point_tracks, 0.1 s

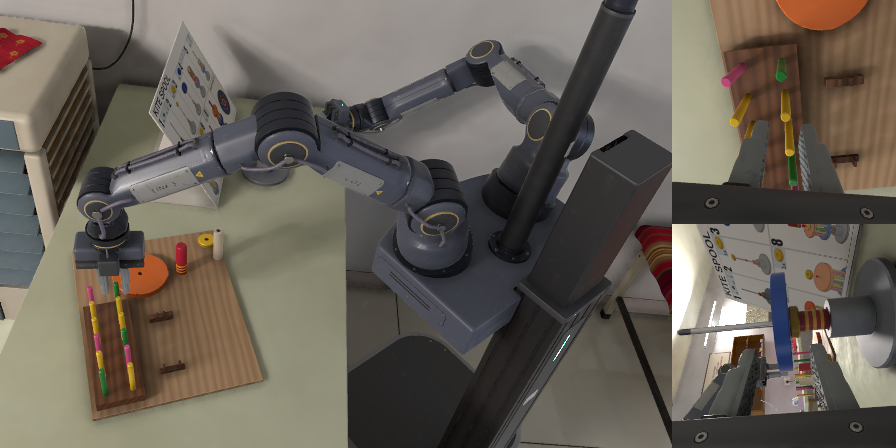R -85 -236 1675, -86 25 -44, -13 72 68, 40. L -399 112 1206, -14 72 69, 98 -1 21, 24. Base. Camera 1100, 14 -71 -69
0: (342.1, 120.5, 1.727)
1: (302.2, 119.4, 1.654)
2: (299.9, 139.0, 1.695)
10: (108.3, 238.7, 1.124)
11: (127.2, 284.7, 1.210)
12: (102.0, 285.4, 1.201)
base: (0.000, 0.000, 0.000)

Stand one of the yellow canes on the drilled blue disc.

0: (340.6, 120.6, 1.724)
1: (300.7, 119.6, 1.651)
2: (298.4, 139.2, 1.693)
10: (109.2, 239.7, 1.128)
11: (127.9, 285.5, 1.214)
12: (102.8, 286.2, 1.205)
